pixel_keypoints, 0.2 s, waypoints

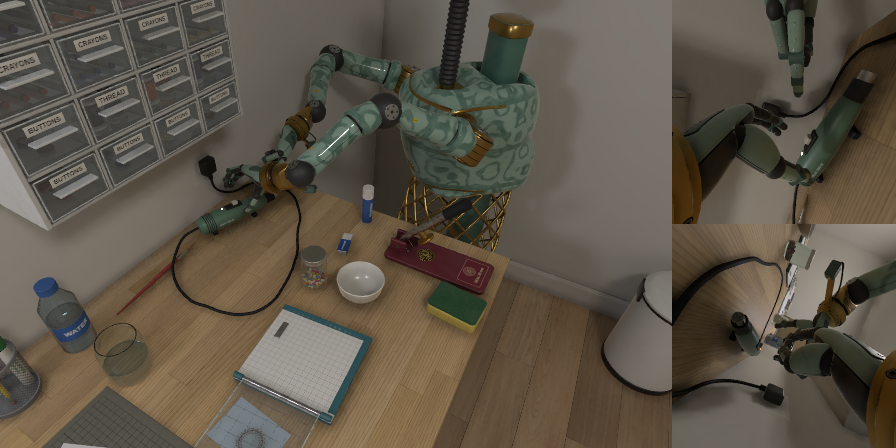R -188 -145 1059, -89 44 12, 16 55 -82, 0, tips 28 66 79, 25 93 102, 4 34 53. L -220 -63 987, -58 64 51, 58 76 -29, 63, tips 13 -2 105, 18 -77 106, 4 -77 105. Camera 1421, 0 -77 -64

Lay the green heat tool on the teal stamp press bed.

R463378501t499500501i500500500m500500500 L426406508410484506390440508t500500500i500500500m500500500
